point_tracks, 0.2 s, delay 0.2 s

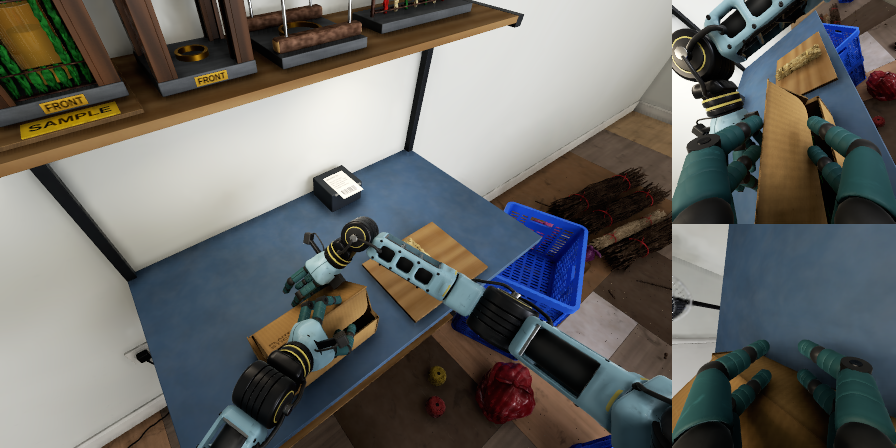R -90 166 768, -64 66 40, 50 -3 86, 28, tips 19 -22 131, 19 22 131, -19 23 131, -19 -22 131. L 1 186 642, 46 -24 86, 46 89 0, 45, tips 19 32 131, 19 -30 131, -19 -33 131, -19 35 131. Base. Camera 743, 0 -68 -74
0: (329.0, 261.8, 0.720)
1: (290.8, 294.7, 0.747)
2: (303.1, 290.3, 0.789)
3: (0.019, -0.022, 0.131)
4: (0.019, 0.022, 0.131)
5: (-0.019, 0.023, 0.131)
6: (-0.019, -0.022, 0.131)
10: (302.7, 350.8, 0.540)
11: (342.9, 330.8, 0.642)
12: (327.9, 301.6, 0.642)
13: (0.019, 0.032, 0.131)
14: (0.019, -0.030, 0.131)
15: (-0.019, -0.033, 0.131)
16: (-0.019, 0.035, 0.131)
base: (0.000, 0.000, 0.000)

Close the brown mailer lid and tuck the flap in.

0: (329.3, 262.5, 0.721)
1: (290.8, 295.1, 0.748)
2: (303.1, 290.8, 0.790)
3: (0.019, -0.023, 0.131)
5: (-0.019, 0.022, 0.131)
10: (300.4, 348.7, 0.541)
11: (338.4, 327.6, 0.644)
12: (328.0, 310.6, 0.649)
13: (0.019, 0.019, 0.129)
14: (0.019, -0.013, 0.127)
15: (-0.019, -0.016, 0.128)
16: (-0.019, 0.019, 0.128)
